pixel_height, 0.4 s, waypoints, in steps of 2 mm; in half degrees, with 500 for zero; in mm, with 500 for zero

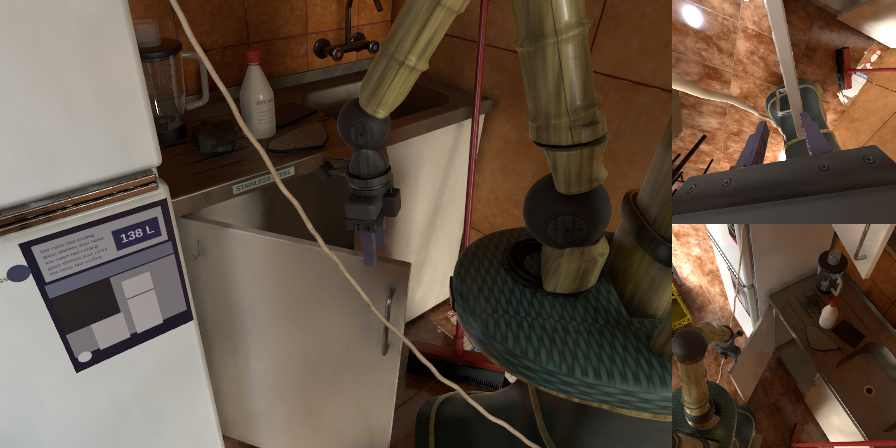R 69 486 646, 12 99 -2, 35 -3 94, 44. Camera 1282, 0 56 83, 100 -1 0

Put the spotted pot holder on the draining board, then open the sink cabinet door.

R362277385501500500500
